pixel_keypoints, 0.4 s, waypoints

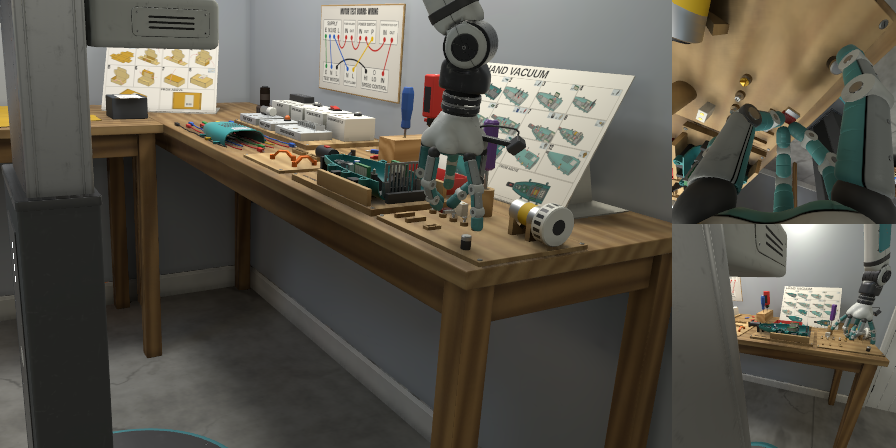R 177 -37 1139, -10 92 39, -99 -5 -13, 7, tips 0 -12 144, 89 -29 145, 7 12 145, -6 7 143, -90 -30 145. Base. Camera 1179, 4 -96 -27

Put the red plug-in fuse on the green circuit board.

R600344540595447536584447535t500505497i500500500m497495497r501500499l499501500 B500500500
